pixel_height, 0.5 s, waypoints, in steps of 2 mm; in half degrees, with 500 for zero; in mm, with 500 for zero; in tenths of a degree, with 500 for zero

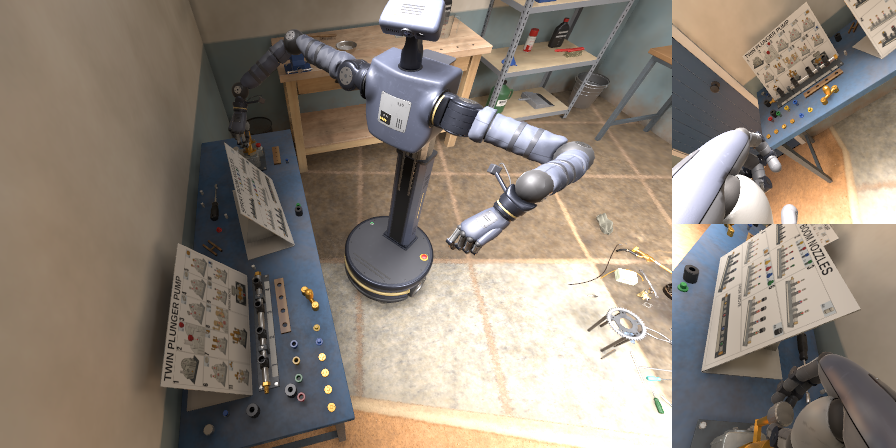R -448 896 1233, 0 100 0, -18 0 -98, 19, tips 14 30 124, 24 63 126, 6 65 125, -10 42 56, -22 42 51. L 317 706 495, 0 100 0, 95 0 32, 23, tips 17 -21 106, 16 -73 108, 6 -44 74, -10 -40 66, -21 -39 60. Base. Camera 1860, -3 77 63, 100 4 0

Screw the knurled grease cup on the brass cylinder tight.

R245142482500500500510t500495499i500505499m501505500r499500501l501500500 L464245577500500500501t500500500i500500500m500500500r500500500l500500500 B500500500
